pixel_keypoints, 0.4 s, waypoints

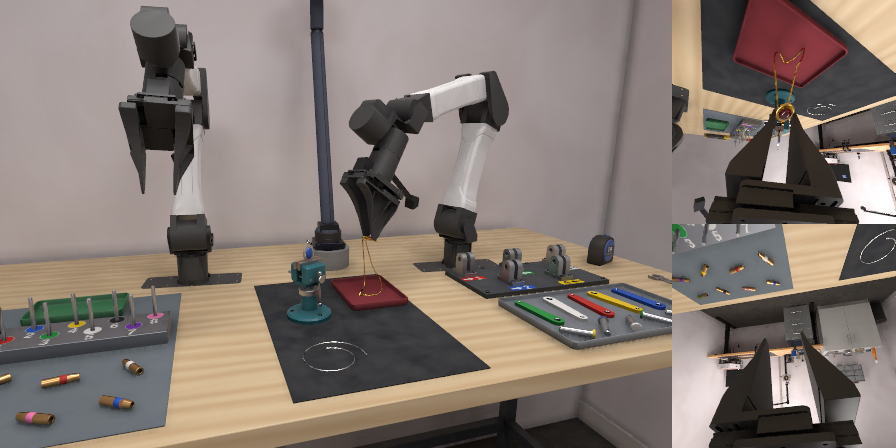R -252 -54 621, 11 88 -47, 96 2 27, 39. L 68 18 829, -40 89 -22, 62 8 -78, 20. Camera 1132, 0 -98 -21

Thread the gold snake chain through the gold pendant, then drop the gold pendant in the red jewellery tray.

L553465501543553519530549513
